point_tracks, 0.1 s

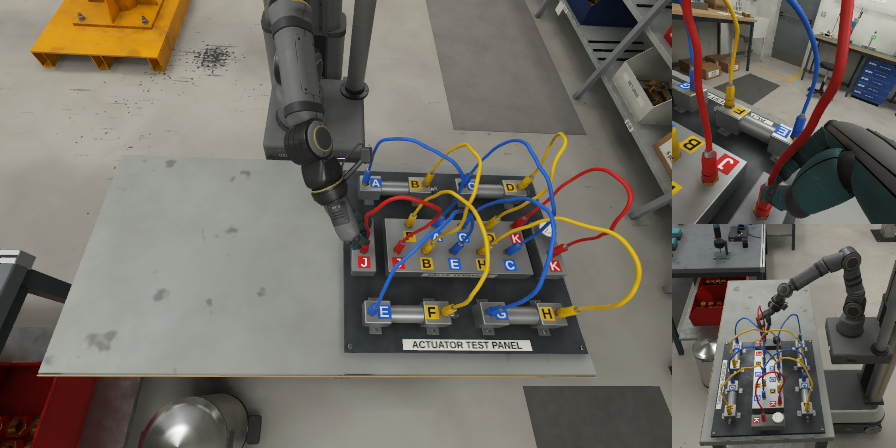R 57 31 611, 46 38 80, 4 89 -45, 0, tips 13 29 105, 14 44 106, 6 38 53. Base. Camera 1482, 5 -44 -89
0: (336.1, 213.8, 0.515)
1: (363.7, 234.0, 0.616)
2: (364.5, 243.4, 0.607)
3: (0.013, 0.029, 0.105)
4: (0.014, 0.044, 0.106)
5: (0.006, 0.038, 0.053)
base: (0.000, 0.000, 0.000)

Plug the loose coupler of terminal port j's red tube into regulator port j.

0: (337.3, 219.2, 0.526)
1: (363.8, 237.6, 0.627)
2: (364.7, 247.2, 0.618)
3: (0.015, 0.055, 0.094)
4: (0.019, 0.019, 0.093)
5: (0.006, 0.038, 0.052)
